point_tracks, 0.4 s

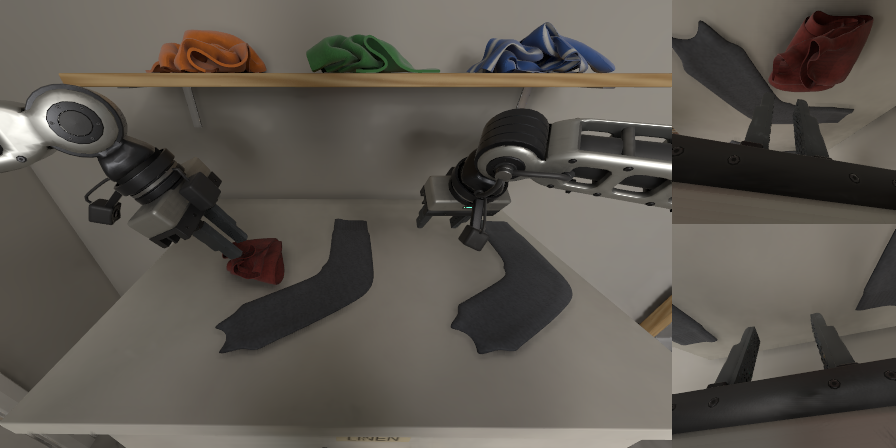R 196 -5 460, 1 39 92, -100 0 1, 55. L -156 30 370, 44 63 64, 1 -72 69, 22. Base. Head 0 32. Camera 1119, 0 -85 -53
0: (469.0, 187.4, 0.349)
1: (456.7, 220.3, 0.459)
2: (417.7, 220.3, 0.460)
10: (163.7, 185.7, 0.292)
11: (237.7, 232.1, 0.384)
12: (229.6, 253.0, 0.355)
base: (0.000, 0.000, 0.000)
head: (-0.001, 0.560)

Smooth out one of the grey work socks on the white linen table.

0: (469.1, 187.7, 0.349)
1: (456.8, 220.5, 0.460)
2: (417.8, 220.5, 0.460)
10: (184.6, 174.3, 0.288)
11: (251.8, 233.6, 0.368)
12: (236.6, 253.9, 0.339)
